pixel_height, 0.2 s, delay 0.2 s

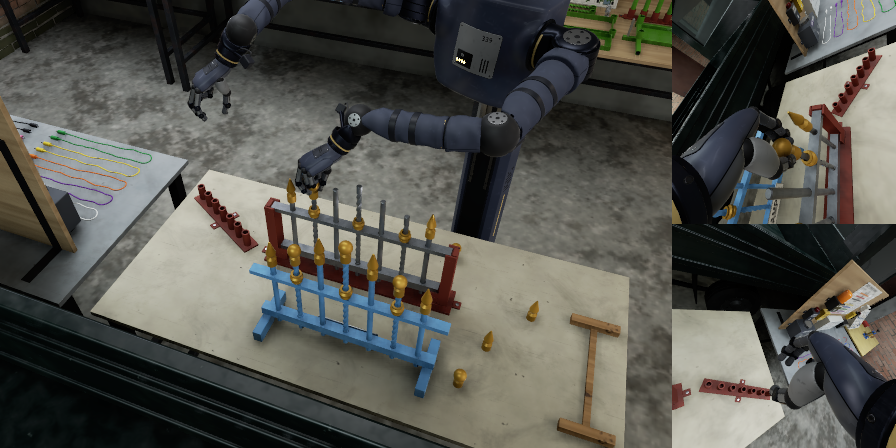R -324 828 1227, 0 100 0, -93 0 -38, 40, tips 15 19 124, 24 74 125, 6 74 125, -10 41 66, -22 40 59. L -70 951 1071, -6 100 -6, 97 7 23, 13, tips 15 -30 124, 24 -58 125, 6 -59 126, -10 -43 56, -22 -42 51. Base. Camera 1252, -1 71 70, 100 1 0

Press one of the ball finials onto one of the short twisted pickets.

R213111424500500500499t500500500i500500500m500500500r500500500l500500500 L312187297500500500487t501485496i498507498m500509497r499500500l501501500 B500500500
